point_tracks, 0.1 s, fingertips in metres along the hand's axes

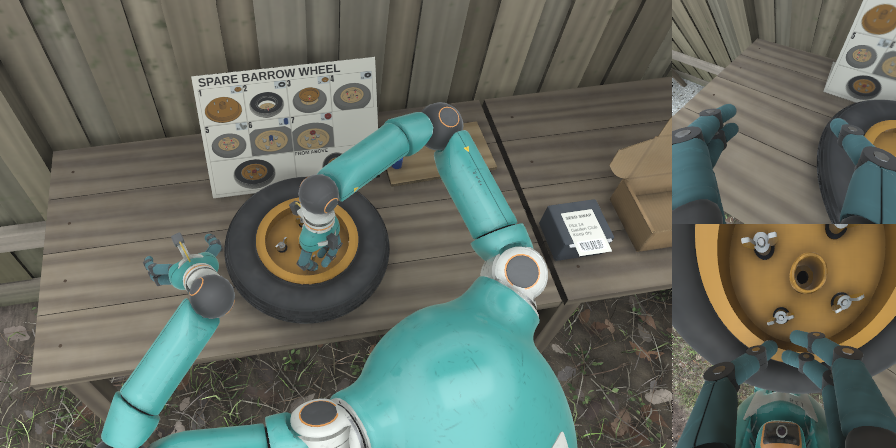R -35 77 1300, -2 55 83, 71 -58 40, 8, tips 0 -16 146, 12 15 147, -12 4 144. L -303 56 1208, -43 -27 86, 85 -42 30, 105, tips 0 62 145, 12 -60 147, -12 -60 147. Base. Camera 1246, 1 -55 -84
0: (318.2, 228.2, 1.200)
1: (313.7, 263.4, 1.294)
2: (323.5, 255.3, 1.305)
3 thumb: (0.000, -0.016, 0.146)
4 index: (0.012, 0.015, 0.147)
5 middle: (-0.012, 0.004, 0.144)
10: (194.7, 272.1, 1.105)
11: (209.2, 237.9, 1.227)
12: (150.1, 265.8, 1.190)
13 thumb: (0.000, 0.062, 0.145)
14 index: (0.012, -0.060, 0.147)
15 middle: (-0.012, -0.060, 0.147)
base: (0.000, 0.000, 0.000)

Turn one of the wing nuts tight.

0: (314.9, 222.9, 1.209)
1: (312.5, 259.2, 1.302)
2: (318.3, 248.8, 1.316)
10: (194.9, 272.2, 1.105)
11: (209.4, 238.0, 1.227)
12: (150.3, 265.8, 1.190)
14 index: (0.012, -0.061, 0.147)
